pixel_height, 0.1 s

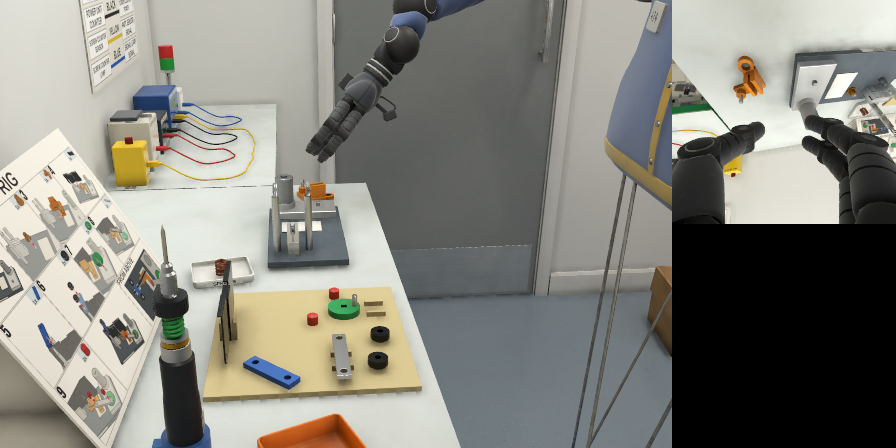R -38 391 1380, -63 75 -21, 7 -22 -97, 50, tips 0 -37 177, 15 36 178, -15 36 178. Camera 520, 0 38 93, 100 1 0

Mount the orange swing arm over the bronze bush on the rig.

R319145129505496501501t500500500i500500500m500501500
